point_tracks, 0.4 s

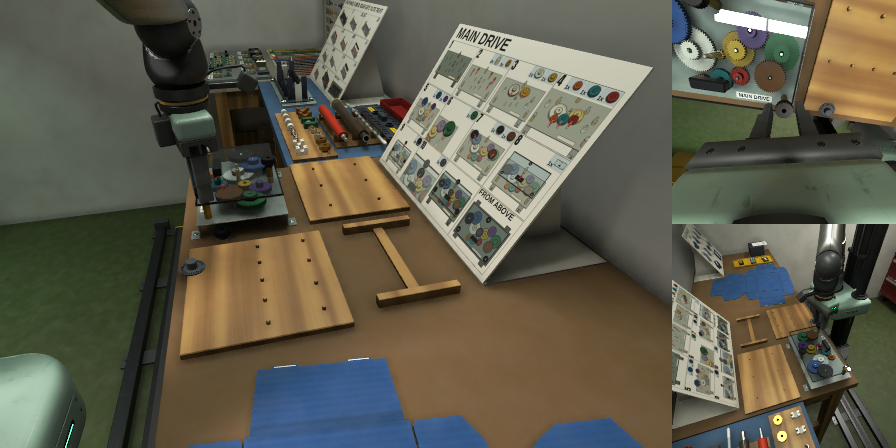R -199 -54 622, 2 85 53, 47 46 -75, 32. Base. Camera 362, -2 -85 -53
0: (184.6, 106.9, 0.559)
1: (197.4, 180.4, 0.642)
2: (205.3, 194.2, 0.603)
base: (0.000, 0.000, 0.000)

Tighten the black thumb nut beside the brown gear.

0: (184.7, 106.9, 0.559)
1: (185.1, 185.9, 0.627)
2: (217.4, 188.4, 0.618)
